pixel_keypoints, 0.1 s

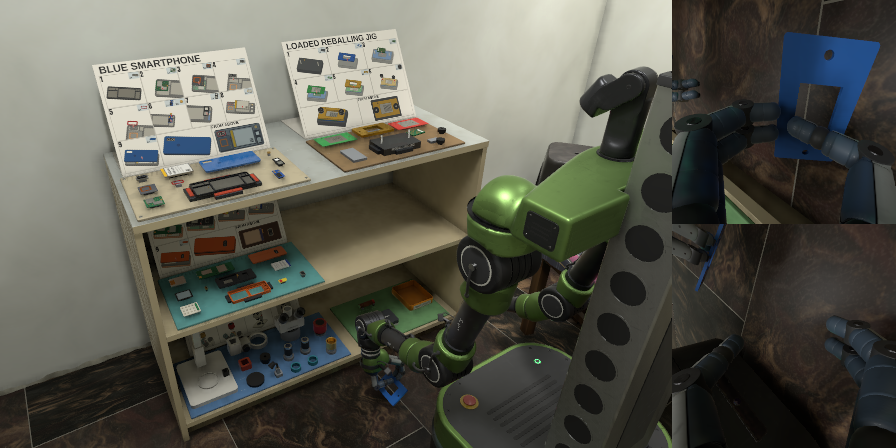R 355 444 1707, -46 89 6, 34 11 94, 81, tips 0 -49 146, 12 49 147, -12 49 147. L 190 499 1657, 60 65 46, -69 71 -10, 6, tips 0 12 128, 12 -12 131, -12 -12 131. Base. Camera 1365, 0 -86 -52

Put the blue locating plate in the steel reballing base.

R623652500604702497608696502t500500500i500500500m500500500 L533704493557729495561722494t500493495i500506497m500505498 B500500500
